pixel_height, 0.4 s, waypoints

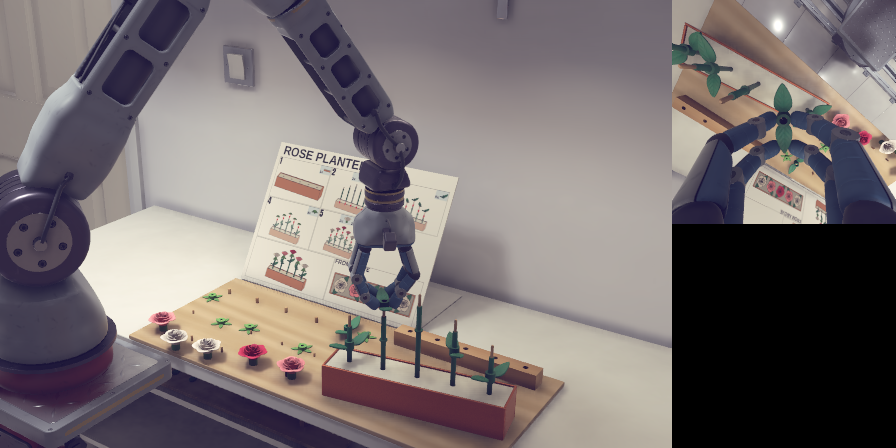R 71 618 1257, 0 100 0, -100 0 -8, 13, tips 19 -14 146, 18 14 146, -18 12 145, -18 -12 145. Base. Camera 802, 0 37 93, 100 0 0

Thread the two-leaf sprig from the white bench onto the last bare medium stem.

R382299175500500500487t500502499i500496499m500500500r500500500 B500500500
